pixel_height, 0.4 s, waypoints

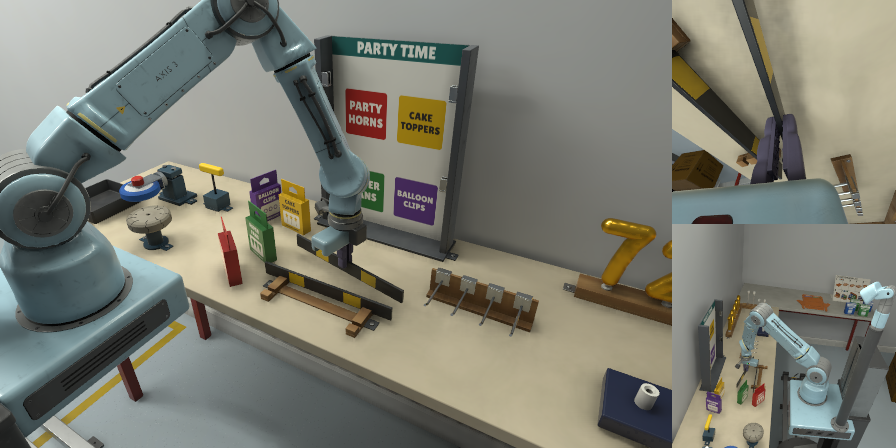R 7 546 757, 0 100 0, 69 1 72, 5. Camera 598, -1 52 86, 100 3 0

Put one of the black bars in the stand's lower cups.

R364184184507484494497
